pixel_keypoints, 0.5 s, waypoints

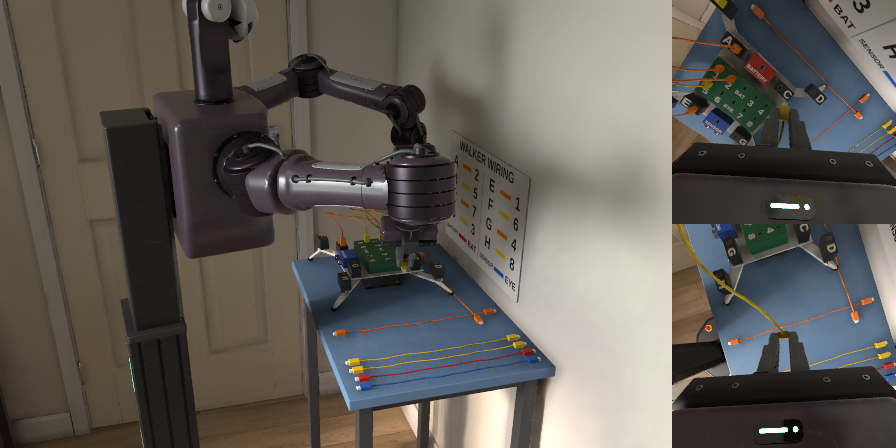R 147 78 1382, 1 66 75, 100 -2 1, 12. L 187 -22 1586, 9 88 46, 78 22 -59, 12. Base. Camera 789, -2 -92 -38

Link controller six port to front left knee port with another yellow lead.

R551435617542485612550484613 L512387563514458545506457536 B500500500
